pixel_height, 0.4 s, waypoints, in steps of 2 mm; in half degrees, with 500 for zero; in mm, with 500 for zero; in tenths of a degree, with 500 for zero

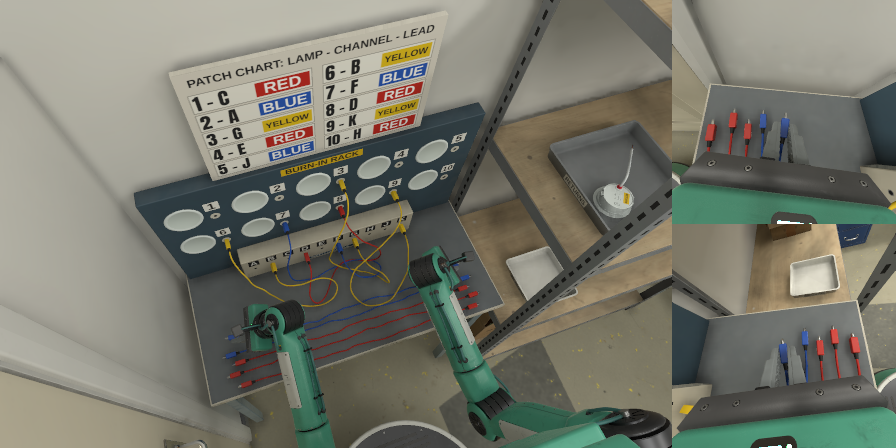R 339 1176 506, 53 76 39, 46 13 -88, 11. L -252 1177 305, -68 74 -2, -16 -11 98, 11. Base. Camera 2031, 1 88 48, 100 -1 0

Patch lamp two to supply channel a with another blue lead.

R419264459516455515489 L244331443490541500489
